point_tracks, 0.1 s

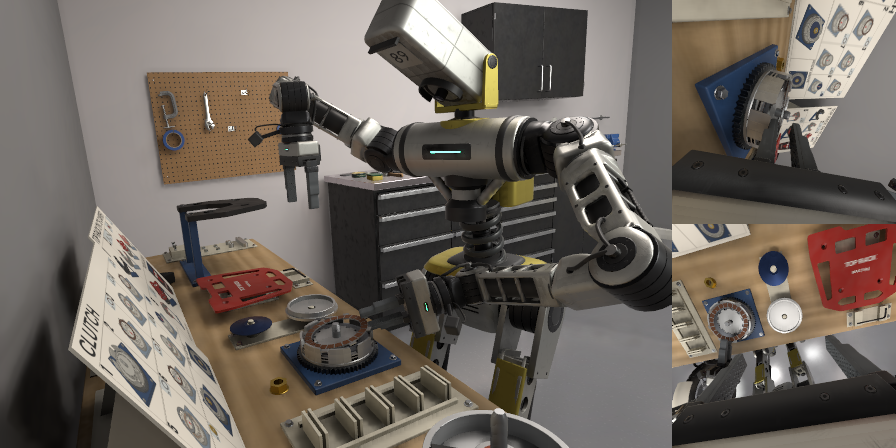R -72 -52 915, 7 98 21, -45 -16 88, 110. L 59 176 798, -95 30 -2, -29 -93 -23, 18. Base. Camera 416, -7 -97 -22
0: (296.3, 141.1, 0.890)
1: (313.6, 202.0, 0.858)
2: (290.2, 195.4, 0.972)
10: (428.5, 298.6, 0.800)
11: (364.2, 309.3, 0.794)
12: (369.7, 327.1, 0.802)
base: (0.000, 0.000, 0.000)

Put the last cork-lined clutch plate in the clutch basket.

0: (296.5, 141.0, 0.890)
1: (313.8, 201.9, 0.858)
2: (290.4, 195.3, 0.972)
10: (436.9, 295.6, 0.800)
11: (372.8, 307.6, 0.794)
12: (378.7, 325.5, 0.802)
